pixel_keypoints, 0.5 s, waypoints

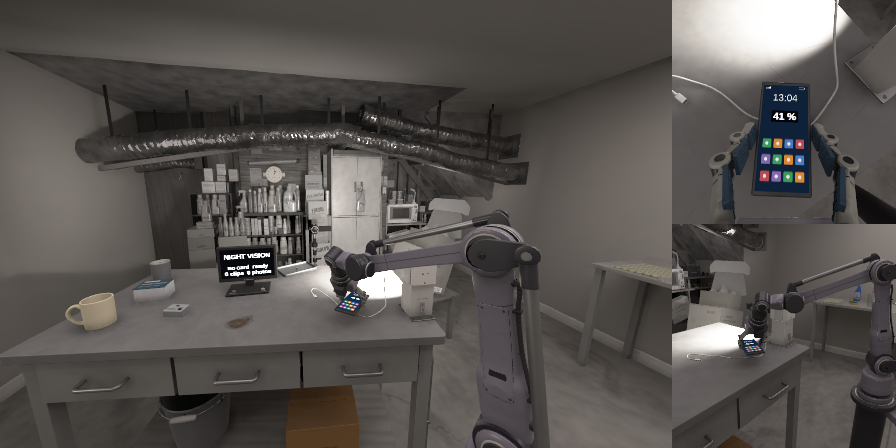R 58 265 790, 26 72 64, 89 7 -44, 71. Camera 465, 0 -99 -17

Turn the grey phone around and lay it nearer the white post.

R515588496528615475541633429
